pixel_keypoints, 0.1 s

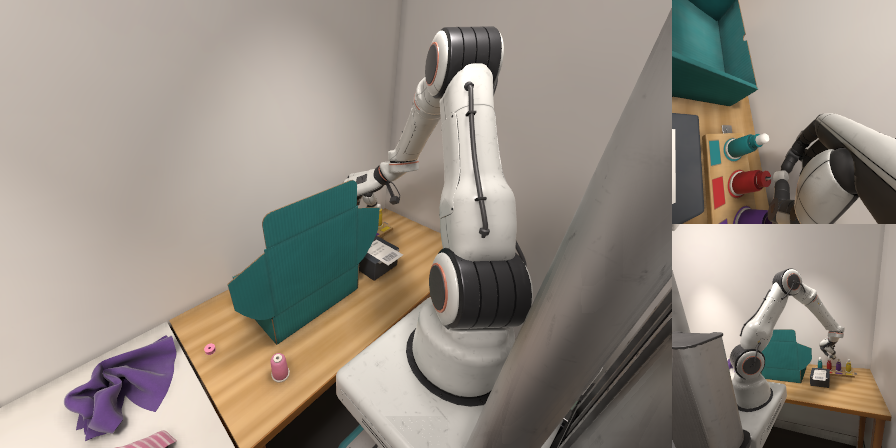R 70 -38 1107, 2 58 82, -99 -10 9, 3, tips 25 48 154, 26 82 157, 9 63 89, -14 60 80, -31 59 72. Base. Camera 675, -1 -85 -53

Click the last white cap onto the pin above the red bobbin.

R519453500520485501517485500t501510496i501491495m500500501r500501501l501500501 B500500500
